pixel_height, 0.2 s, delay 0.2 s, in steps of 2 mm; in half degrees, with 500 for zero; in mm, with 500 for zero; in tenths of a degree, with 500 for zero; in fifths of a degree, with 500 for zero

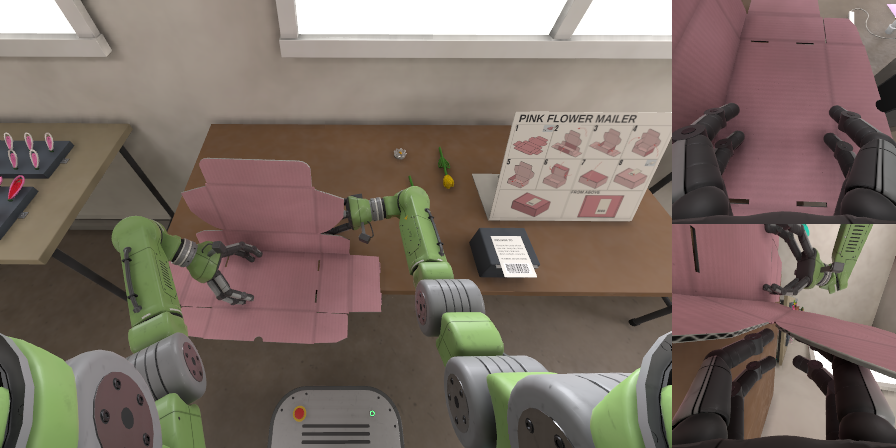R -58 620 447, -98 15 -9, -14 -98 -11, 21, tips 18 -18 147, 18 19 147, -18 18 146, -18 -18 147. L -219 678 312, 70 71 -2, -3 0 -100, 100, tips 18 58 146, 18 -58 146, -18 -57 147, -18 58 146. Base. Head 0 55. Camera 1467, 0 82 57, 100 0 0

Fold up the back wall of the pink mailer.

R312227424531485499499t500500500i500499499m500501500r500500501 L249277392499499500499t500499500i500500500m500497500r500491502 B500500500
